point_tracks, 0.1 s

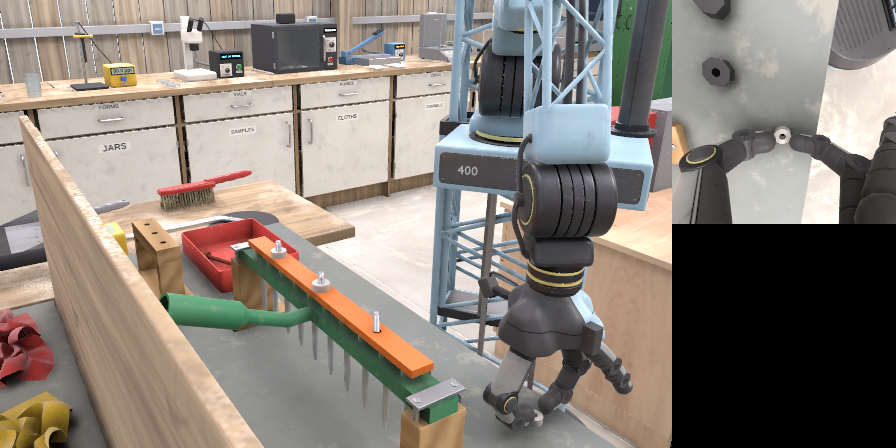R 245 232 736, 1 93 36, 85 -20 48, 15, tips 0 -22 158, 30 125 157, 0 17 160, -30 124 157. Camera 495, -1 -93 -36
0: (546.4, 327.2, 0.693)
1: (525.0, 417.5, 0.727)
2: (545.0, 407.4, 0.744)
3: (0.000, -0.022, 0.158)
4: (0.030, 0.125, 0.157)
5: (0.000, 0.017, 0.160)
6: (-0.030, 0.124, 0.157)

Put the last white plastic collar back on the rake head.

0: (546.4, 327.1, 0.693)
1: (529.5, 415.3, 0.731)
2: (540.8, 409.6, 0.741)
3: (0.000, -0.018, 0.157)
5: (0.000, 0.012, 0.160)
6: (-0.030, 0.125, 0.157)
